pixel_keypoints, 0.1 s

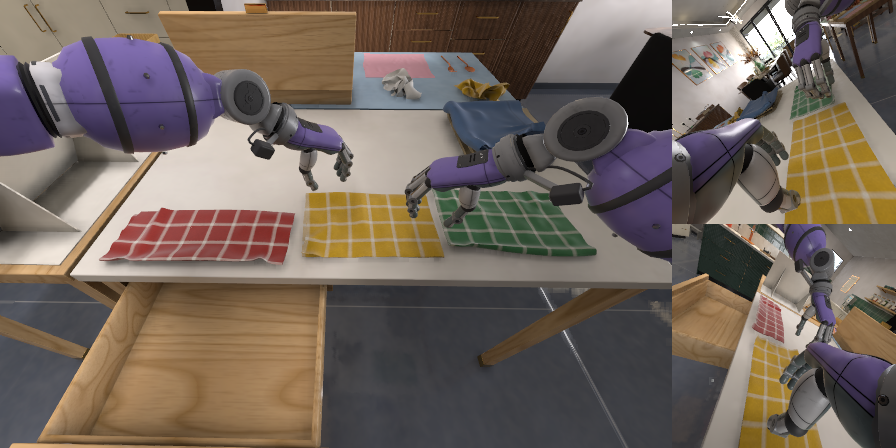R 172 -15 466, -7 62 78, -92 -35 19, 46, tips 15 16 124, 21 77 125, 4 77 126, -13 78 121. L -16 -91 528, 10 59 80, -91 38 -17, 46, tips 15 -17 124, 21 -77 125, 4 -77 125, -13 -78 122. Base. Head 0 50. Camera 1253, 0 -64 -77

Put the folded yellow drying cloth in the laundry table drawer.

R600415530597499525559486518t500500500i500500500m500500500r500500500 L501360535488443530521430524t500500500i500500500m500500500r500500500 E501499
